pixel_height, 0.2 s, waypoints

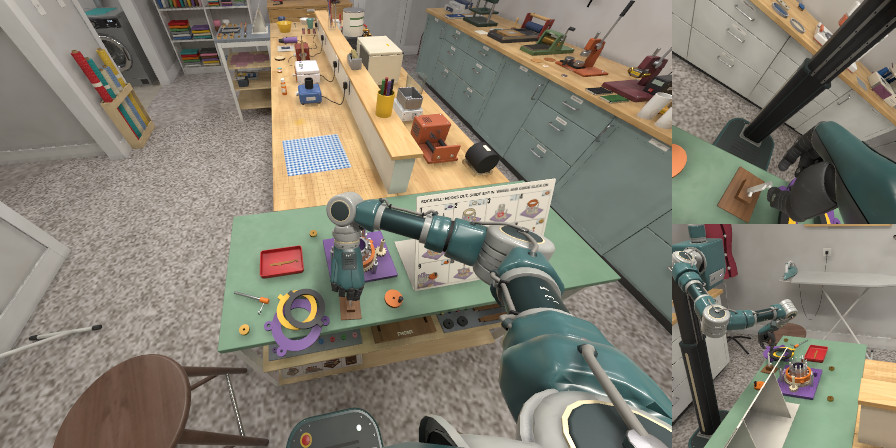R 42 602 282, -1 100 0, 6 0 -100, 11, tips 15 28 125, 15 65 125, 6 43 74, -10 40 66, -21 39 59. Base. Head -10 50. Camera 731, 0 77 64, 100 0 0

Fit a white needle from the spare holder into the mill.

R352288129500500500501t500499500i500500500m500500500r500500500l501500499 B500500500
